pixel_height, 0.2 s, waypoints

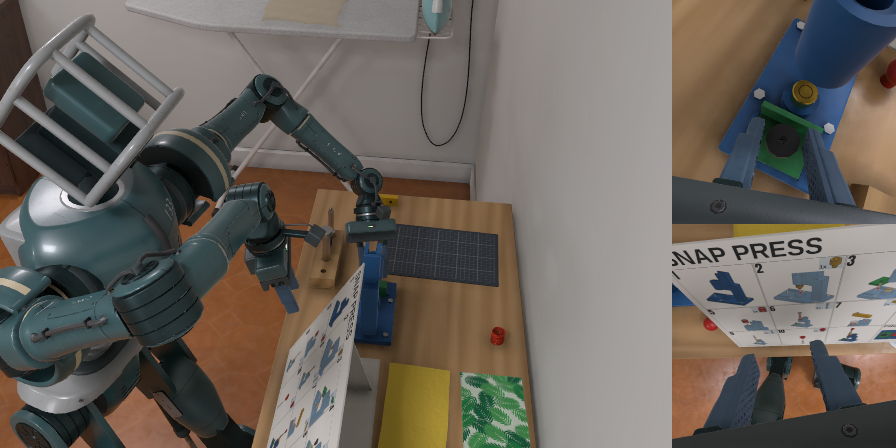R -72 868 926, 27 96 5, 4 4 -100, 45. L 93 1113 1259, 9 76 -65, -99 0 -13, 34. Base. Camera 1173, 0 61 79, 100 -1 0

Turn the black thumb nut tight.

R290294306 L376269074500500500500 B500500500
